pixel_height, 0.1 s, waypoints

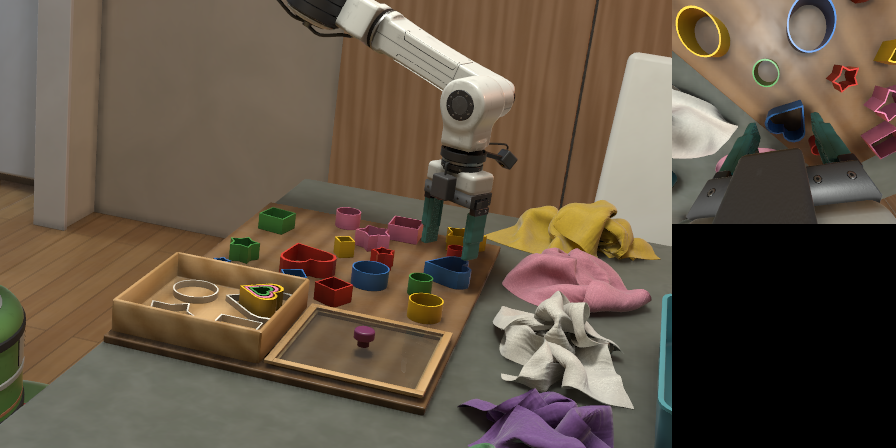R 238 563 1639, -1 100 0, -67 0 74, 74. Base. Camera 643, 3 32 95, 99 -11 0

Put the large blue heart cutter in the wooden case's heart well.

R452246073500504499500 B500500500
